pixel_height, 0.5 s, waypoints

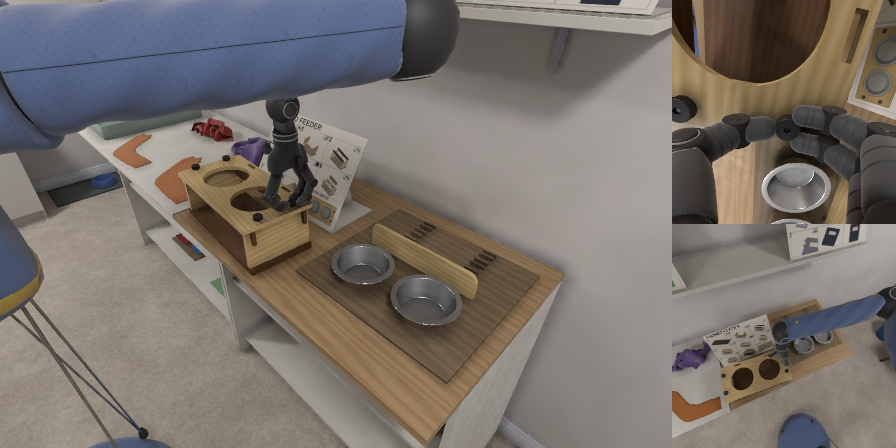R -119 528 875, 1 100 0, 69 -1 73, 14, tips 0 -19 159, 15 17 160, -15 18 161. Base. Camera 685, 0 56 83, 100 0 0

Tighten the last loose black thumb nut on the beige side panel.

R290204157500495500513t500494500i500507500m500507499 B500500500
